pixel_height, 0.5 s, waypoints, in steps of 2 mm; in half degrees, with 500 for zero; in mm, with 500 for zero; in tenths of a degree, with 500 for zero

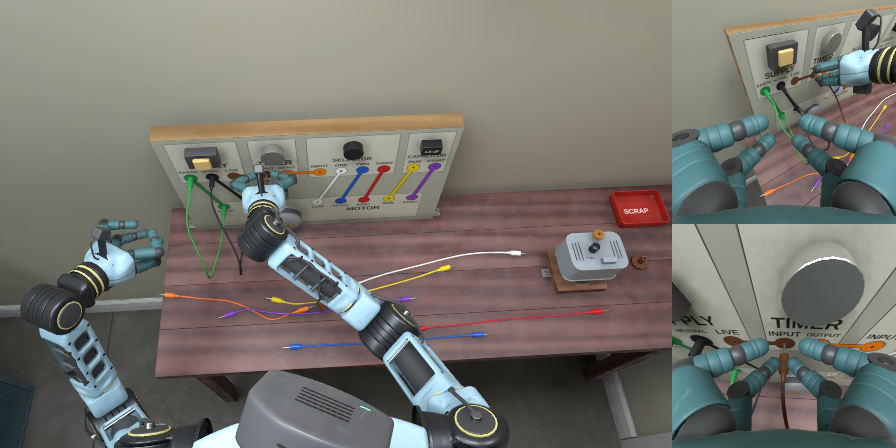R -151 924 585, -10 50 86, 99 0 11, 25, tips 19 -21 109, 19 21 110, -19 11 132, -19 -12 133. L -348 857 427, 40 42 81, 90 1 -45, 25, tips 19 20 109, 19 -21 109, -19 -17 131, -19 16 131. Base. Camera 1996, 0 89 46, 100 0 0

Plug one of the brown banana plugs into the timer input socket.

R264173537500500500501t500500500i500500500m500488495r500511495 L149231569500500500499t500499499i500500500m500500500r500500500 B500500500
